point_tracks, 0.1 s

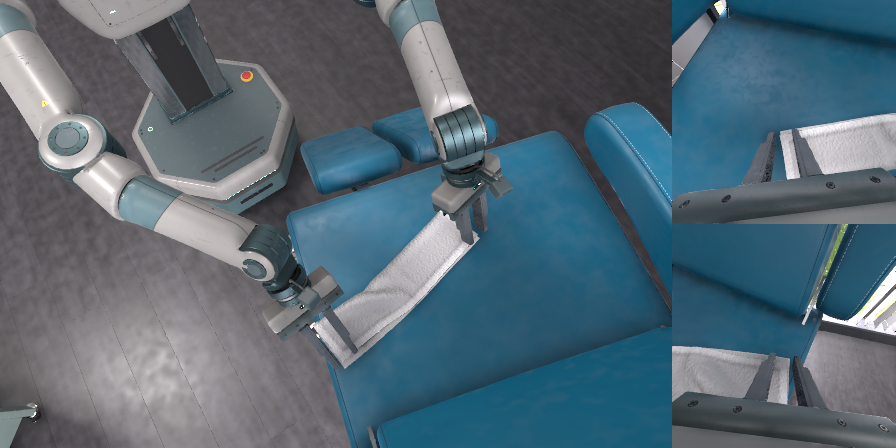R 11 240 749, 47 76 45, -79 59 -17, 32. L 279 14 817, 34 60 72, -73 66 -20, 30. Camera 1472, -6 -35 -93
0: (308.2, 309.8, 0.694)
1: (351.8, 343.4, 0.753)
2: (329.9, 361.5, 0.744)
10: (466.7, 191.3, 0.730)
11: (464.8, 238.4, 0.812)
12: (481.3, 222.0, 0.822)

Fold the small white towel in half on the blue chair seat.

0: (309.4, 310.7, 0.708)
1: (352.0, 343.7, 0.766)
2: (330.6, 361.5, 0.758)
10: (465.6, 193.5, 0.738)
11: (463.8, 240.0, 0.820)
12: (480.1, 223.7, 0.830)
